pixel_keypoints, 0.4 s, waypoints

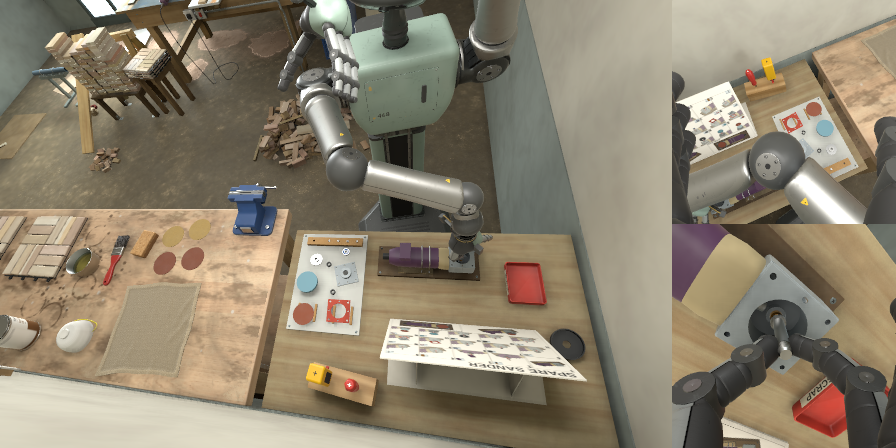R 393 86 1019, 30 40 86, 74 -67 6, 3, tips 0 -11 144, 23 78 145, 0 9 146, -23 89 140. L -41 -248 594, -21 95 23, -78 -31 54, 126, tips 0 76 145, 23 -74 147, 0 -74 147, -23 -74 147. Base. Camera 1087, -21 -48 -85

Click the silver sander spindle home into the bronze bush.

R627520501624543501627538501t500523486i500501499m500462474r500501500 L490185500 B500500500
